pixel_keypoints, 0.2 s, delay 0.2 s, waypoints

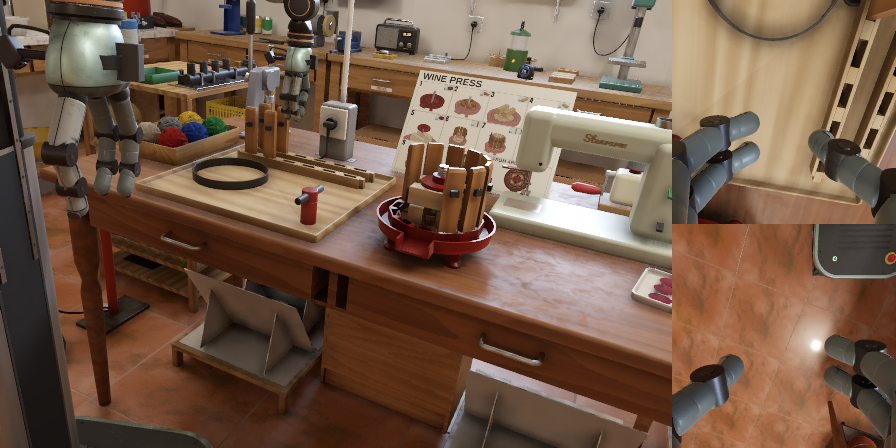R -222 -32 499, -9 94 32, 5 -32 95, 54, tips 0 -36 145, 12 35 146, -12 35 146. L -92 -263 1263, -8 92 39, 31 -35 88, 33, tips 0 25 146, 12 -24 147, -12 -24 147. Base. Camera 470, 8 -91 -41

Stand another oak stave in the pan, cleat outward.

R253247497240467494281433503t500500500i500500500m500500500 L443243569447315567435319567t500501500i500500500m500500500 B501500500
